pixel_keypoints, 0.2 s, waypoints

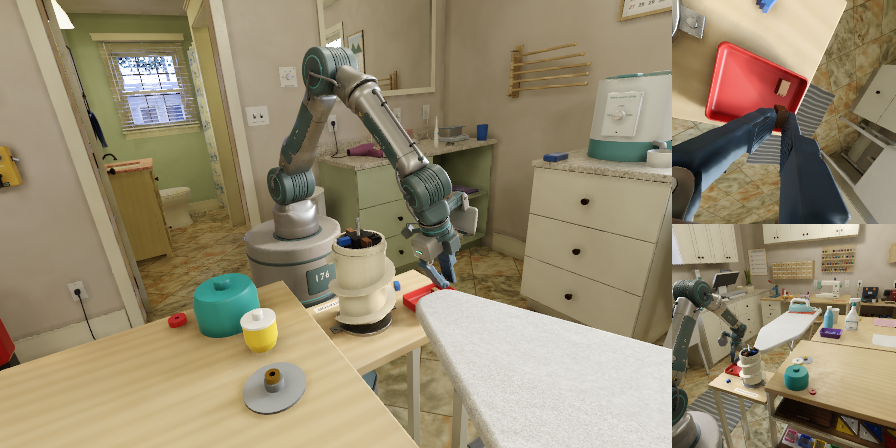R 263 128 785, 34 80 49, 76 -54 36, 12. Camera 481, -9 -94 -34

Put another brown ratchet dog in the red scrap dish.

R603529512610592509617583504
